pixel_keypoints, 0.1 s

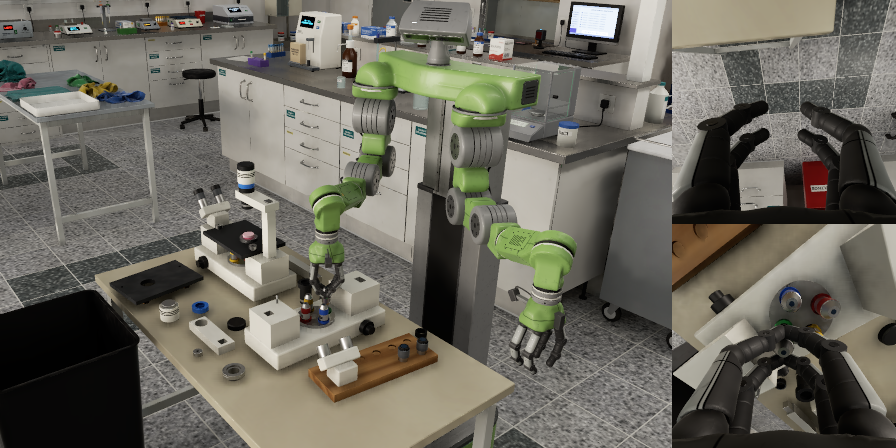R -27 178 1739, -2 92 39, -100 2 -9, 0, tips 19 -4 146, 18 5 146, -18 4 146, -18 -5 146. L 424 290 1377, -2 92 39, 84 -19 50, 35, tips 18 25 147, 18 -25 147, -18 -25 147, -18 25 147. Base. Camera 976, 2 -92 -39

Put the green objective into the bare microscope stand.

R490539501493599501486600500t500531477i500456462m500456463r500545462 L705628500t500500500i500500500m500500500r500500500 B500500500
